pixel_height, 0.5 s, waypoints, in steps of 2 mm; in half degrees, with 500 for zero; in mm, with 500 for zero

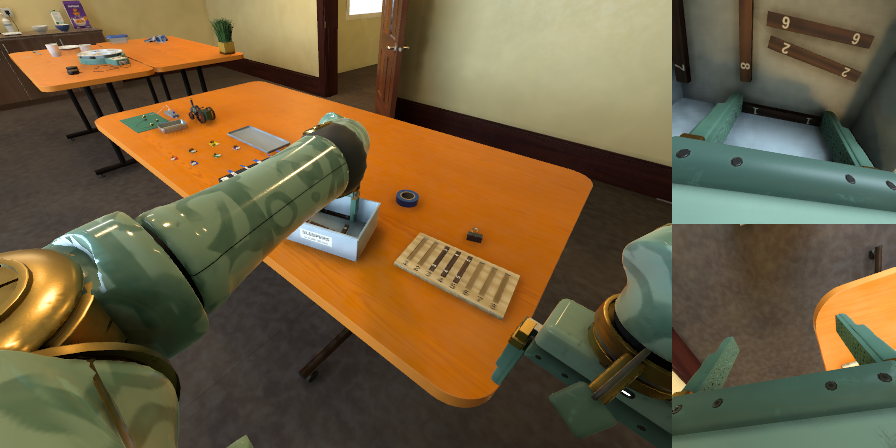R 224 337 110, 1 100 -1, -66 1 75, 110. L -2 466 624, -1 100 0, -91 -1 43, 89. Camera 1224, 0 63 78, 100 0 0

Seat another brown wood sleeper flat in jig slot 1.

R562417444 L336204392500500500498
